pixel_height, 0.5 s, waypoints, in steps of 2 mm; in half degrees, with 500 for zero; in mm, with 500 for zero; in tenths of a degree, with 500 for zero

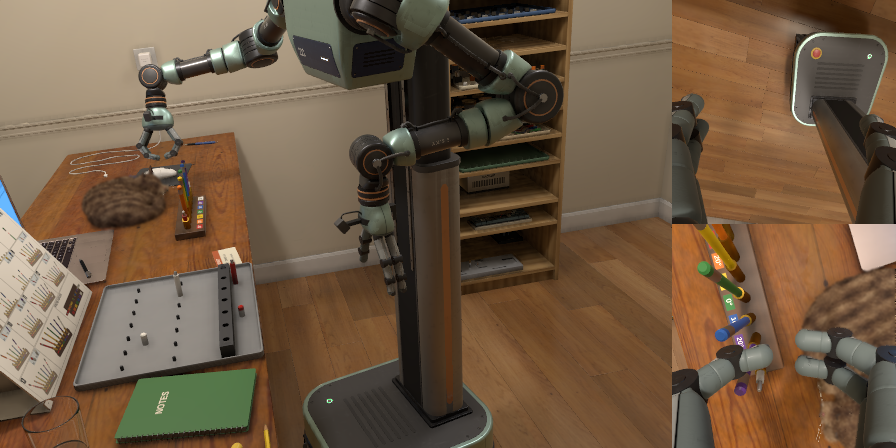R -552 513 1740, 1 93 -38, -100 2 2, 16, tips 0 -17 130, 12 16 131, -12 16 131. L 31 588 1101, 0 100 0, -38 0 92, 126, tips 0 75 145, 12 -74 147, -12 -74 147. Base. Camera 1429, -4 40 92, 100 9 0

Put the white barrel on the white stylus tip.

R135189450520503500499t500499500i500500500m500500500 L378269420500500500500 B500500500
